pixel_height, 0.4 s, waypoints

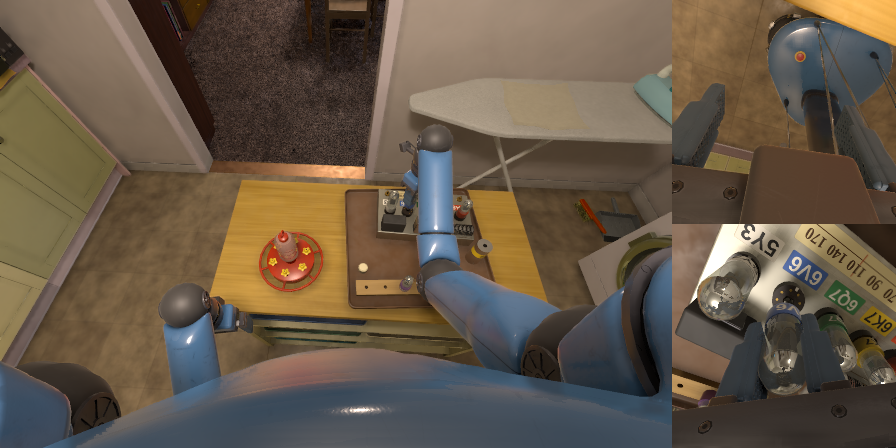R 228 694 493, 0 100 0, 79 -1 62, 30. L -261 719 125, 0 100 0, 100 0 10, 94. Base. Camera 835, 0 87 50, 100 0 0

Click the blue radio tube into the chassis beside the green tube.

R412198130500509500471 L227328117 B500500500
